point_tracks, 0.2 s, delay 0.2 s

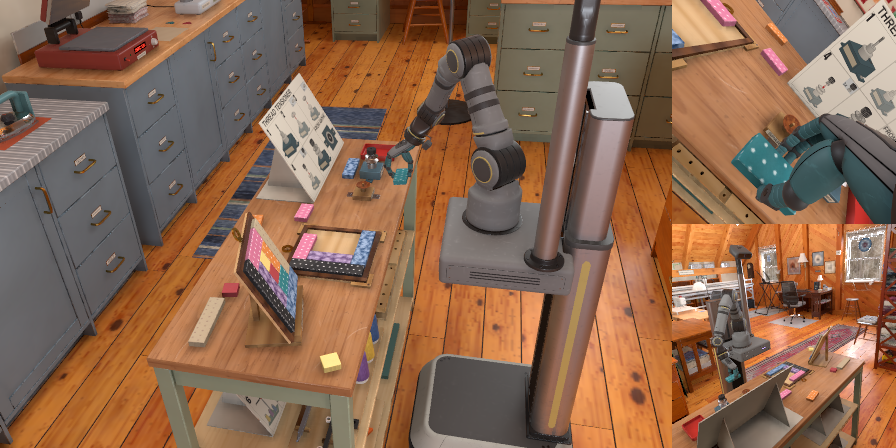R 194 -152 1890, 15 83 53, -97 1 25, 34, tips 13 13 104, 18 60 105, 3 60 106. Base. Camera 1796, -5 -83 -55
0: (395.0, 137.1, 1.826)
1: (408.0, 172.6, 1.883)
2: (390.1, 173.2, 1.897)
3: (0.013, 0.013, 0.104)
4: (0.018, 0.060, 0.105)
5: (0.003, 0.060, 0.106)
base: (0.000, 0.000, 0.000)

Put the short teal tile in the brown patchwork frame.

0: (373.5, 152.9, 1.750)
1: (387.3, 189.2, 1.806)
2: (373.8, 190.2, 1.818)
3: (0.014, 0.028, 0.102)
4: (0.018, 0.050, 0.103)
5: (0.003, 0.054, 0.104)
